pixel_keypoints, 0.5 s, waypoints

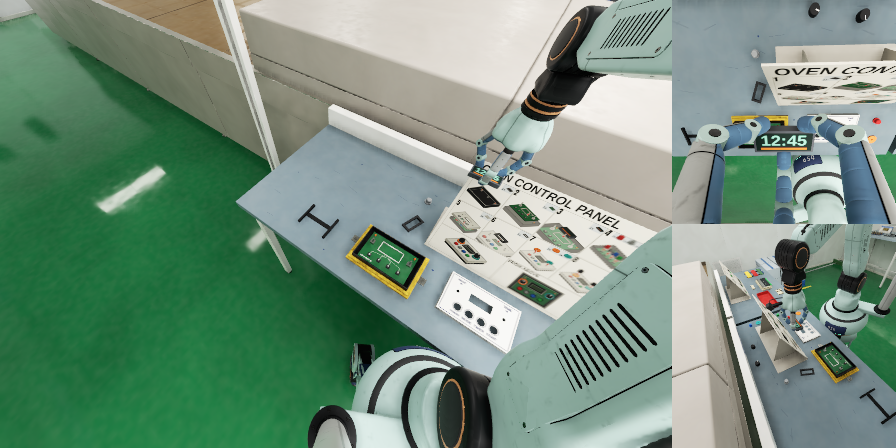R 361 -123 530, -1 52 85, 39 79 -48, 40, tips 0 -26 146, 23 13 146, -27 15 147. Base. Camera 1536, 0 -51 -86

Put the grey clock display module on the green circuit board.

R596456687575489643584507663t500503499i496500499m508495497 B500500500
